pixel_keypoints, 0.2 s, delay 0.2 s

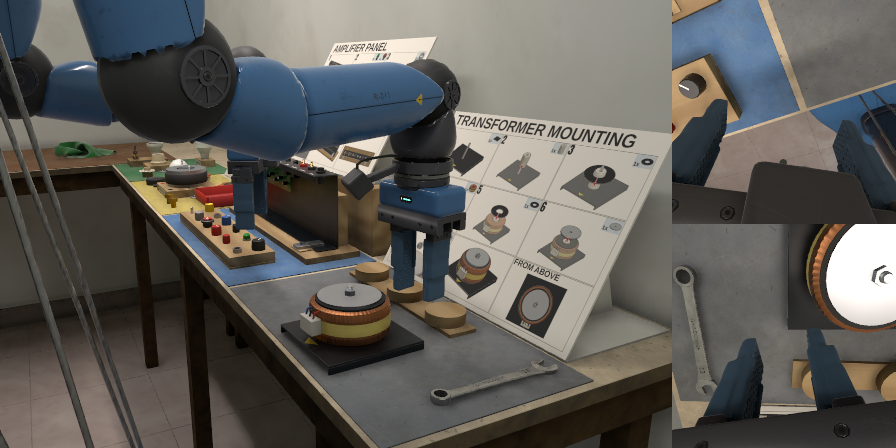R 99 72 732, 1 97 26, -64 -19 75, 38. L -135 -16 985, 1 97 26, -8 26 -96, 90. Base. Camera 350, -1 -97 -26

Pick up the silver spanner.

R612450482633601504584595463 B500500500
